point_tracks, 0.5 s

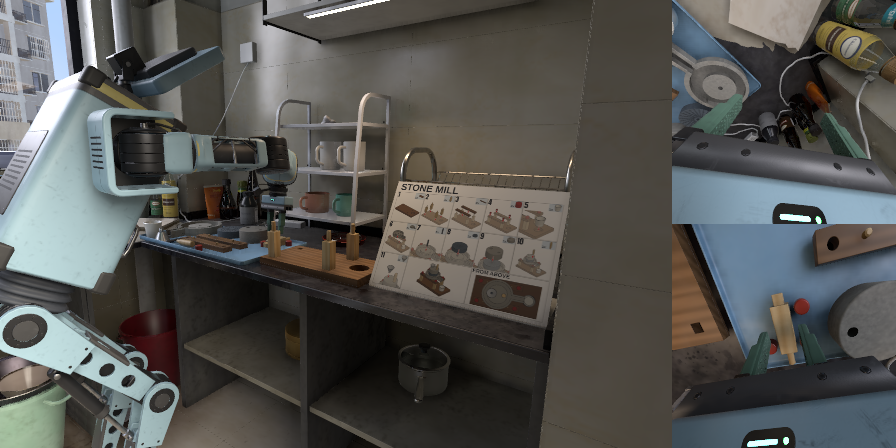R -217 21 1431, -8 99 7, -82 -11 57, 40. L -705 -255 1696, 17 82 55, -14 -53 84, 110. Base. Camera 363, 1 -98 -19
0: (276.7, 195.3, 1.422)
1: (280.5, 229.8, 1.414)
2: (268.3, 227.9, 1.448)
10: (157.3, 136.4, 1.630)
11: (172.1, 157.0, 1.750)
12: (165.6, 169.4, 1.641)
base: (0.000, 0.000, 0.000)

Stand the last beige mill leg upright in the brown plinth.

0: (277.6, 204.1, 1.427)
1: (281.8, 238.4, 1.422)
2: (269.7, 236.2, 1.456)
